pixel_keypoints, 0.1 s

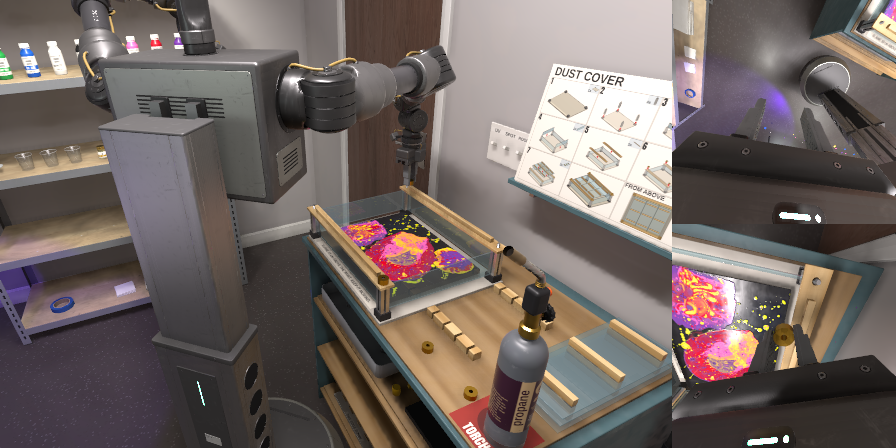R 250 -148 1446, 4 88 48, 67 -38 64, 26. L -415 -402 1356, 3 88 48, 56 38 -74, 50. Base. Camera 1588, -3 -88 -48

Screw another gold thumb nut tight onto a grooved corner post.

R575382499569436502576431497 L362250499373312499366307499 B500500529
